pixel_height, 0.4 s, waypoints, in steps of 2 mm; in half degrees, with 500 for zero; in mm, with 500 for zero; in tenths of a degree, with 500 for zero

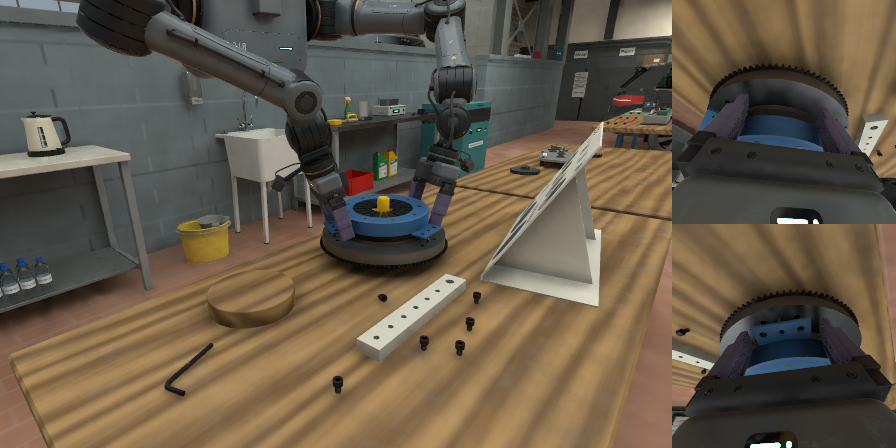R 0 283 791, 28 96 9, -30 0 95, 94. L 193 281 853, -29 95 -9, 31 1 -95, 94. Base. Camera 1218, -1 33 94, 100 2 0

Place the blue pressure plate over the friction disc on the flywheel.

R344222471501501496500 L420212471499501502500
